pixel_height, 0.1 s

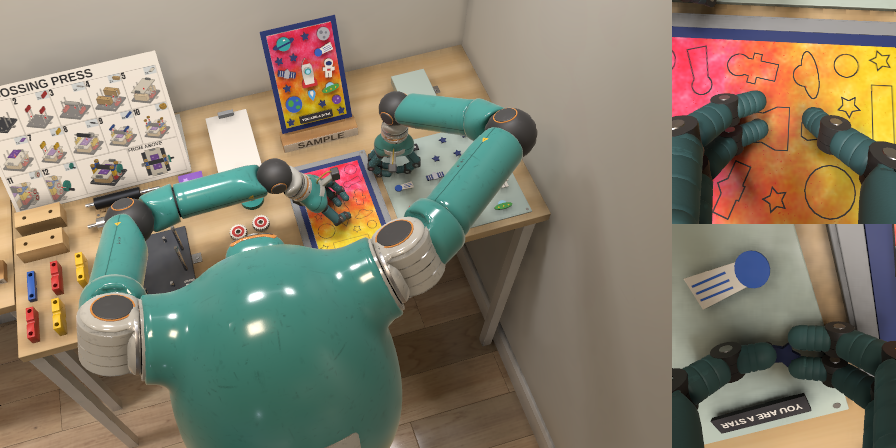R 75 1383 996, 0 100 1, -100 0 4, 7, tips 0 -14 128, 12 11 129, -12 10 130. L -45 1353 881, 56 80 19, 28 3 -96, 25, tips 0 22 145, 12 -21 146, -12 -19 146. Base. Camera 1381, -4 85 53, 100 4 0

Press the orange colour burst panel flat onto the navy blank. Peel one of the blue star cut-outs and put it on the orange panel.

R392170002500500500496t500503499i500499499m500498500 L342207028497500500506t500500500i500499500m500487505 B500500500
